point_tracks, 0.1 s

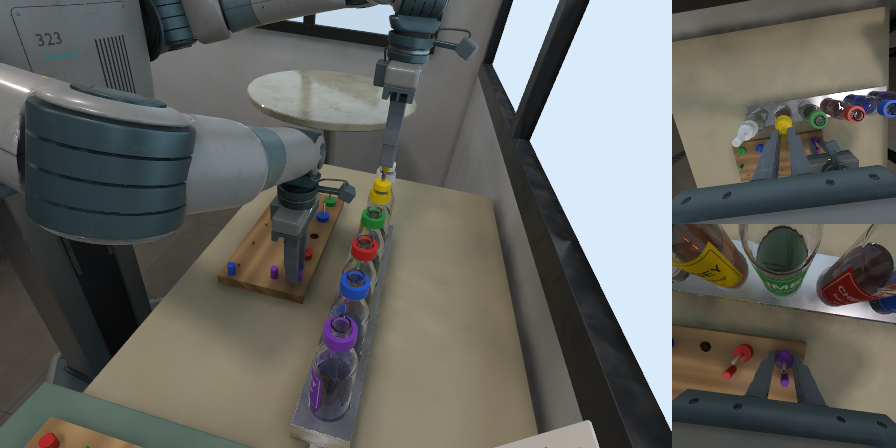R -82 93 736, -9 81 58, -24 55 -80, 31. L 94 -121 667, -10 81 58, -24 55 -80, 15. Base. Camera 559, 9 -81 -59
0: (295.8, 221.1, 0.666)
1: (298.1, 261.5, 0.757)
2: (289.7, 278.3, 0.716)
10: (400.2, 88.4, 0.597)
11: (385.8, 160.0, 0.653)
12: (388.2, 152.3, 0.681)
base: (0.000, 0.000, 0.000)

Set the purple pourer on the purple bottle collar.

0: (297.9, 198.0, 0.621)
1: (297.3, 248.9, 0.699)
2: (293.8, 255.4, 0.683)
10: (399.4, 92.3, 0.601)
11: (384.4, 164.9, 0.651)
12: (387.9, 153.7, 0.690)
